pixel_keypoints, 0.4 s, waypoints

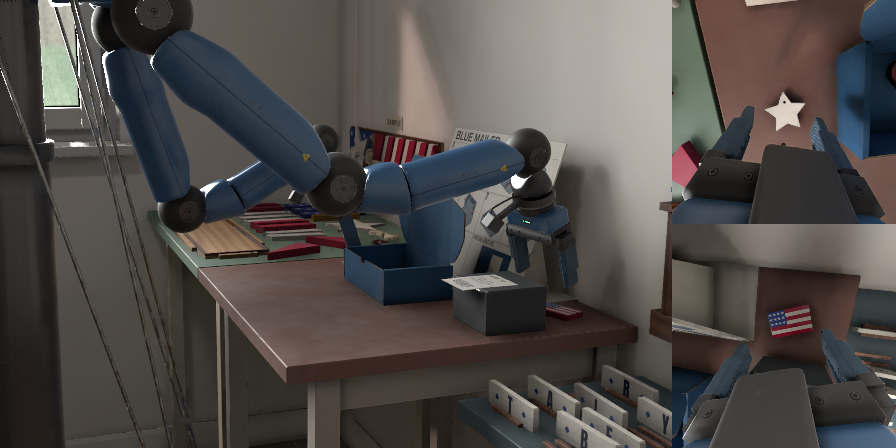R 358 80 1509, 23 88 41, 60 21 -77, 94. L 36 38 1880, 30 94 18, 4 18 -98, 76. Base. Camera 427, 0 -98 -18

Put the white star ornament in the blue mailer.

R705496513691580508744599508 B500500500
